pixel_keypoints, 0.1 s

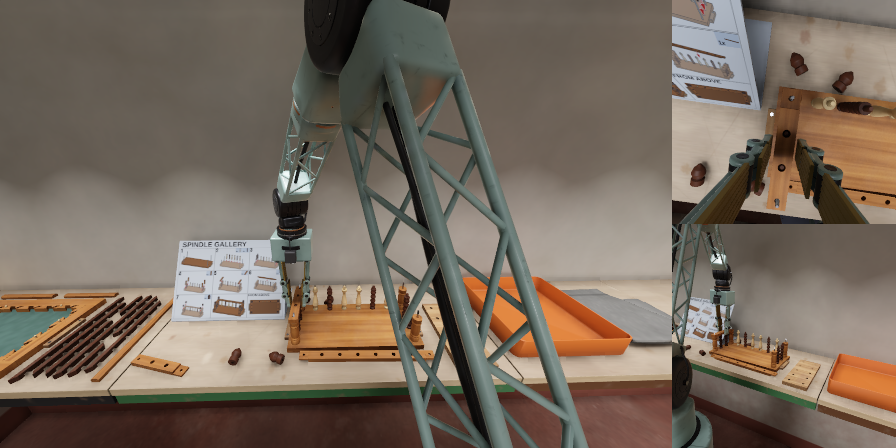R -134 253 764, 0 94 34, 100 -1 3, 37. Base. Head -21 20. Camera 1482, 0 -94 -34

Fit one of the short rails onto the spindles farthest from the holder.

R458563500450609500469609500 B500500500
